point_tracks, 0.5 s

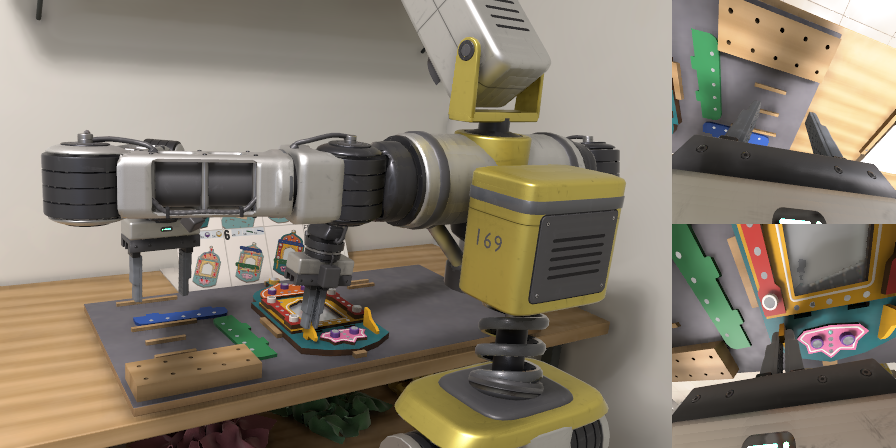R -46 173 1138, -18 97 18, 85 6 53, 5. L -279 105 1017, -7 97 24, -83 8 -55, 64. Base. Camera 509, 7 -97 -25
0: (321.1, 255.4, 1.116)
1: (302.8, 320.1, 1.131)
2: (315.0, 319.8, 1.144)
10: (160.3, 215.9, 0.988)
11: (133.4, 292.8, 0.994)
12: (185.1, 285.8, 1.040)
base: (0.000, 0.000, 0.000)

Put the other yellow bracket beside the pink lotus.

0: (310.8, 260.8, 1.108)
1: (301.4, 325.8, 1.133)
2: (311.4, 324.2, 1.143)
10: (160.4, 215.8, 0.989)
11: (133.4, 292.7, 0.994)
12: (185.2, 285.7, 1.040)
base: (0.000, 0.000, -0.001)
